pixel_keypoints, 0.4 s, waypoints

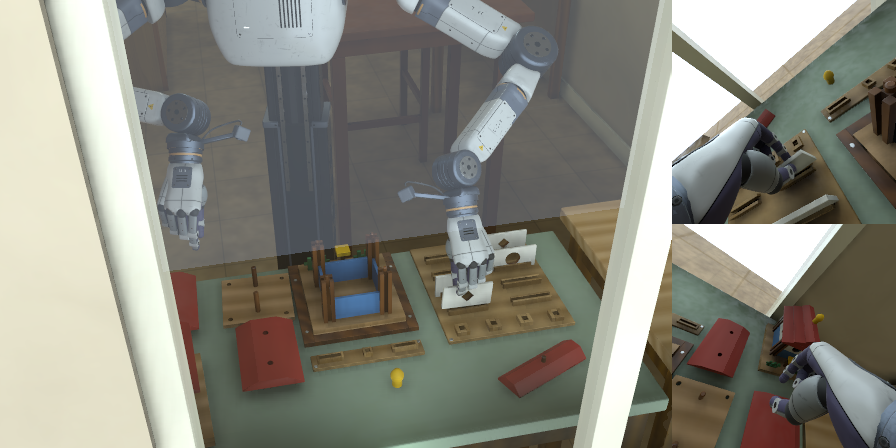R -253 25 1488, 4 82 58, -7 58 -81, 11, tips 15 28 125, 15 65 125, 6 43 74, -10 40 66, -21 39 59. L 236 119 1556, 4 82 58, -17 -56 81, 0, tips 18 -39 124, 18 -57 124, 6 -43 75, -10 -40 66, -21 -39 60. Base. Camera 1066, -4 -82 -57

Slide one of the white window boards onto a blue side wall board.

R352436500363512499360525502t500500500i500500500m500500500r500500500l500500499 L600470493602546490599555490t501496499i500504499m500500500r500500499l500500500 B500500500
